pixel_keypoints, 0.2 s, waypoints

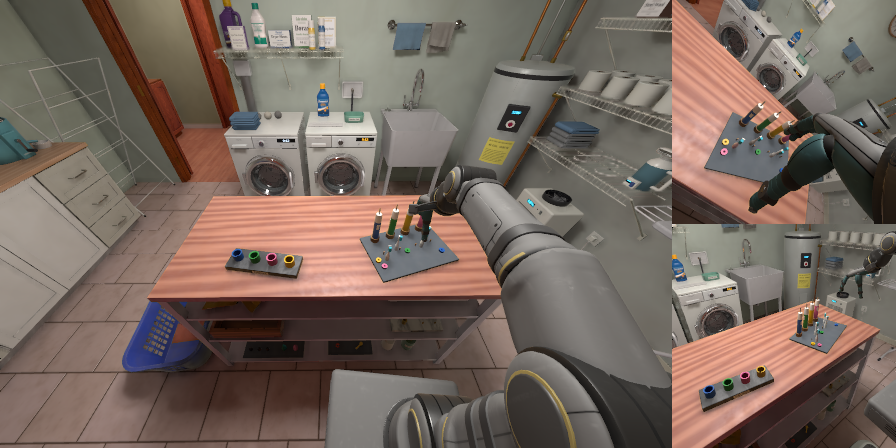R 221 0 584, 0 73 68, 9 -68 73, 81, tips 13 -10 103, 18 89 104, 3 90 105. Base. Camera 724, 0 -73 -68

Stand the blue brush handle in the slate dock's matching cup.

R597440500587519500580480500 B544531513
